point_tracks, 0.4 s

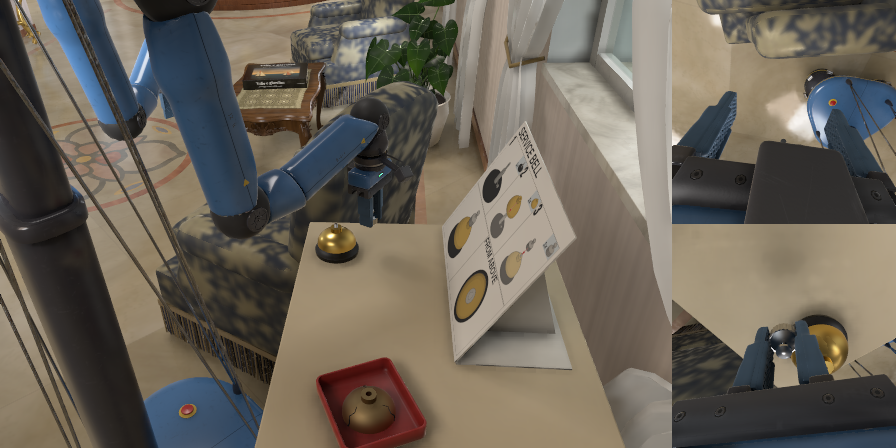R 73 -15 1221, 4 84 54, -56 47 -68, 25. L -436 -292 1601, 4 84 54, 67 38 -63, 94. Base. Camera 738, -4 -84 -54
0: (369.1, 164.9, 1.156)
1: (375.1, 210.9, 1.237)
2: (364.1, 220.7, 1.206)
10: (169.1, 74.7, 1.536)
11: (188.0, 122.8, 1.564)
12: (167.2, 111.9, 1.637)
base: (0.000, 0.000, 0.000)

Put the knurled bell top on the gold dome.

0: (335.6, 161.3, 1.155)
1: (340.3, 210.3, 1.227)
2: (335.0, 214.6, 1.213)
10: (168.9, 74.7, 1.536)
11: (187.8, 122.8, 1.564)
12: (167.1, 111.9, 1.637)
